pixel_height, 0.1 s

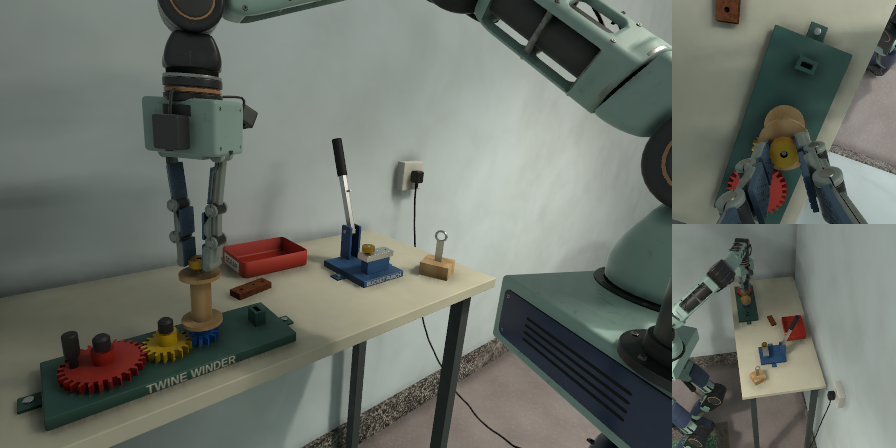R -164 174 460, -1 100 -1, 96 1 -28, 24. Camera 316, 1 27 96, 100 -5 0

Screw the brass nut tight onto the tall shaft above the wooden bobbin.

R198249142500556500492
